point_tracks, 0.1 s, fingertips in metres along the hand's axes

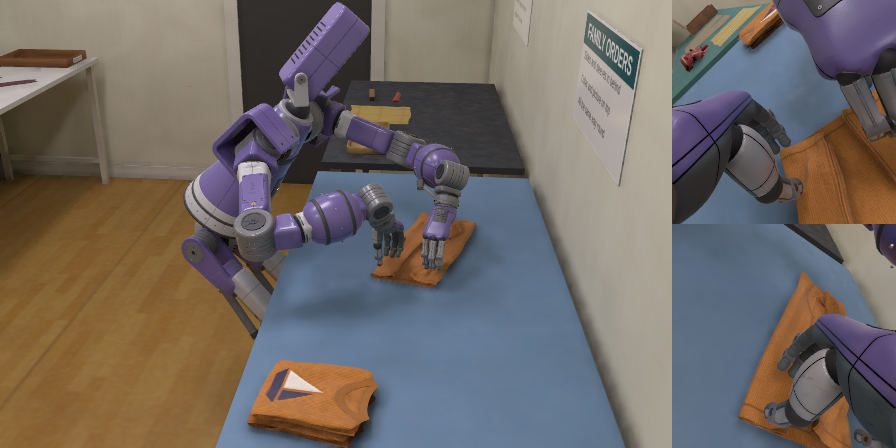R 125 84 1888, 0 91 42, 45 -37 81, 41, tips 15 19 124, 21 75 125, 4 74 125, -12 75 121. L 244 91 1854, 0 91 42, 37 -40 84, 39, tips 15 -20 124, 21 -74 125, 4 -74 125, -13 -75 122. Base. Camera 1720, 0 -91 -42
0: (384.6, 213.1, 1.837)
1: (378.5, 260.1, 1.863)
2: (387.8, 250.6, 1.912)
3 thumb: (0.015, 0.019, 0.124)
4 index: (0.021, 0.075, 0.125)
5 middle: (0.004, 0.074, 0.125)
6 ring: (-0.012, 0.075, 0.121)
10: (433.3, 215.9, 1.803)
11: (433.6, 253.7, 1.879)
12: (427.7, 263.8, 1.829)
13 thumb: (0.015, -0.020, 0.124)
14 index: (0.021, -0.074, 0.125)
15 middle: (0.004, -0.074, 0.125)
16 ring: (-0.013, -0.075, 0.122)
base: (0.000, 0.000, 0.000)

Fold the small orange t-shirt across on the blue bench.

0: (384.1, 214.2, 1.840)
1: (378.8, 261.3, 1.864)
2: (386.6, 251.5, 1.915)
5 middle: (0.004, 0.075, 0.125)
6 ring: (-0.012, 0.076, 0.121)
10: (432.4, 220.2, 1.801)
11: (432.8, 257.9, 1.876)
12: (426.9, 268.1, 1.826)
15 middle: (0.004, -0.073, 0.125)
16 ring: (-0.013, -0.075, 0.121)
